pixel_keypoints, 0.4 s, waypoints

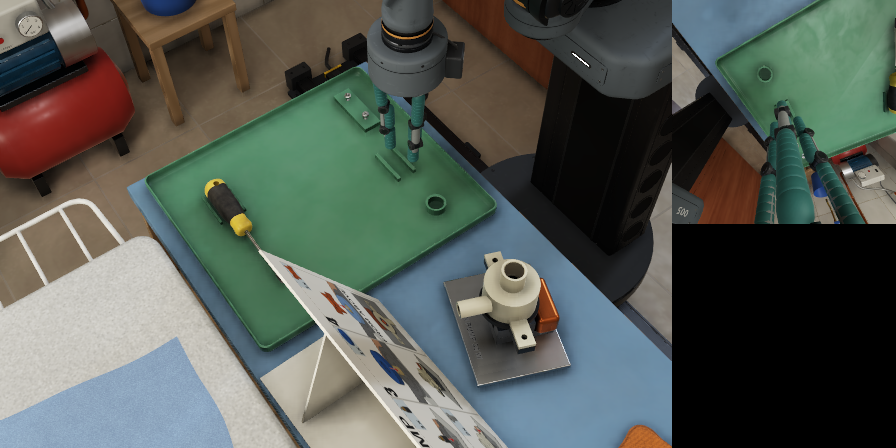R 100 -117 1244, 6 58 81, -63 65 -42, 30. Base. Camera 1862, -6 -58 -81

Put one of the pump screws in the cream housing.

R526231594539304586517330589
